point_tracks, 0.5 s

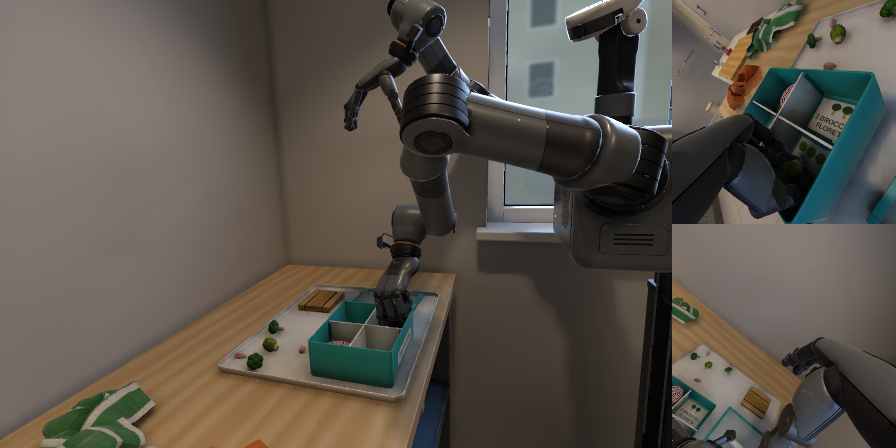R 86 -222 877, 6 98 19, -94 -1 35, 96, tips 17 -13 122, 29 106 123, 6 107 125, -18 107 121. L 132 208 848, 25 96 13, 64 -27 72, 13, tips 16 -26 123, 25 -65 125, 6 -45 63, -14 -43 57. Base. Camera 427, -6 -98 -19
0: (372.1, 62.9, 0.854)
1: (400.9, 118.9, 0.856)
2: (349.2, 123.1, 0.897)
3: (0.017, -0.013, 0.122)
4: (0.029, 0.106, 0.123)
5: (0.006, 0.107, 0.125)
6: (-0.018, 0.107, 0.121)
10: (384.2, 268.1, 0.833)
11: (401.8, 318.6, 0.860)
12: (393.5, 325.4, 0.837)
13: (0.016, -0.026, 0.123)
14: (0.025, -0.065, 0.125)
15: (0.006, -0.045, 0.063)
16: (-0.014, -0.043, 0.057)
base: (0.000, 0.000, 0.000)

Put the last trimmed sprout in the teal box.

0: (372.2, 62.8, 0.855)
1: (400.9, 118.8, 0.856)
2: (349.2, 123.0, 0.898)
10: (368.3, 240.4, 0.824)
11: (387.0, 292.7, 0.849)
12: (374.2, 299.2, 0.827)
13: (0.016, -0.022, 0.123)
14: (0.025, -0.069, 0.125)
15: (0.006, -0.044, 0.068)
16: (-0.014, -0.042, 0.061)
